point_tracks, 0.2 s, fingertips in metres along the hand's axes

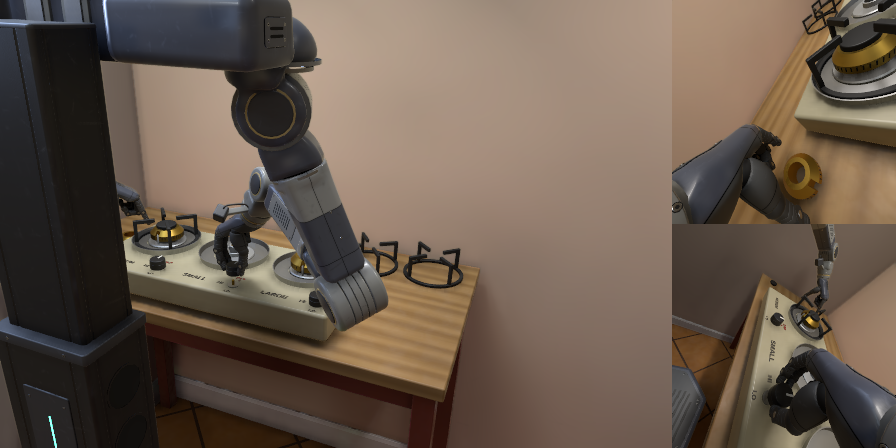R -221 92 1134, -2 93 37, -75 -26 61, 28, tips 15 24 124, 24 67 125, 6 68 125, -10 43 56, -22 42 51. L -591 0 1491, -3 93 37, -87 16 -46, 71, tips 15 13 123, 15 -103 124, 6 -44 74, -10 -40 66, -22 -39 59. Base. Camera 637, 3 -93 -37
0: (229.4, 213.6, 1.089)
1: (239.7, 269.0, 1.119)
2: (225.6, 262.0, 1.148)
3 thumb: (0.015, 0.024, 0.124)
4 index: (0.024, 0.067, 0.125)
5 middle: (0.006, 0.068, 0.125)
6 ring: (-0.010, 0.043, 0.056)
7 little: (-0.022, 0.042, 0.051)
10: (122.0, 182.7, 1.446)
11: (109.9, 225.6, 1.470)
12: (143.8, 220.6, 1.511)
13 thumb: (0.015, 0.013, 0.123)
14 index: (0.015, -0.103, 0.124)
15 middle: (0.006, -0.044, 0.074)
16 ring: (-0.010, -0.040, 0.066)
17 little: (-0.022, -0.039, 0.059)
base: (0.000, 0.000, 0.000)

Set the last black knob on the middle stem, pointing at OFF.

0: (228.9, 214.3, 1.090)
1: (236.7, 268.7, 1.124)
2: (227.0, 263.7, 1.145)
3 thumb: (0.015, 0.035, 0.122)
4 index: (0.023, 0.062, 0.124)
5 middle: (0.006, 0.062, 0.123)
6 ring: (-0.011, 0.042, 0.056)
7 little: (-0.021, 0.041, 0.052)
10: (122.2, 182.6, 1.446)
11: (110.0, 225.6, 1.469)
12: (143.9, 220.6, 1.511)
14 index: (0.015, -0.105, 0.124)
16 ring: (-0.010, -0.040, 0.065)
